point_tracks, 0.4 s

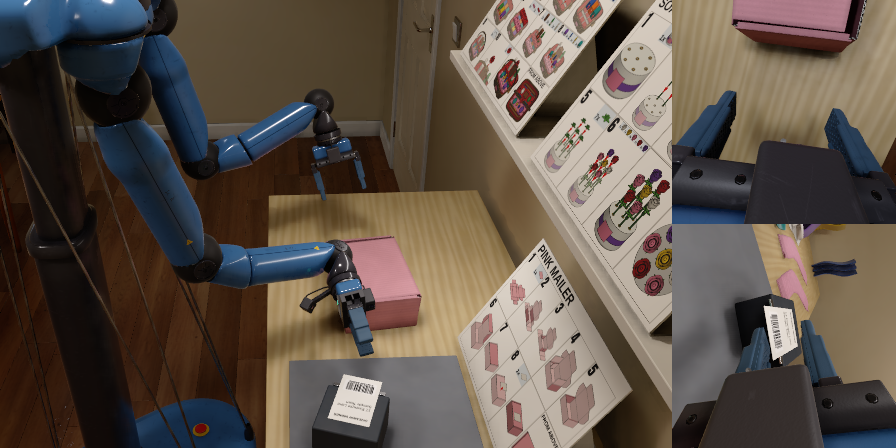R 56 232 1353, 26 72 -64, -6 -65 -76, 35. L 18 -88 1772, 27 93 24, -96 28 -1, 94. Base. Camera 1049, 1 -84 -54
0: (347.3, 293.7, 1.430)
1: (364.4, 349.4, 1.373)
2: (363.5, 334.6, 1.332)
10: (329.3, 143.0, 1.743)
11: (320.5, 194.5, 1.771)
12: (363.6, 182.1, 1.772)
base: (0.000, 0.000, 0.000)

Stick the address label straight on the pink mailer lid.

0: (344.1, 316.3, 1.429)
1: (360.9, 372.2, 1.367)
2: (360.1, 356.7, 1.327)
10: (329.2, 143.0, 1.743)
11: (320.5, 194.5, 1.771)
12: (363.5, 182.1, 1.772)
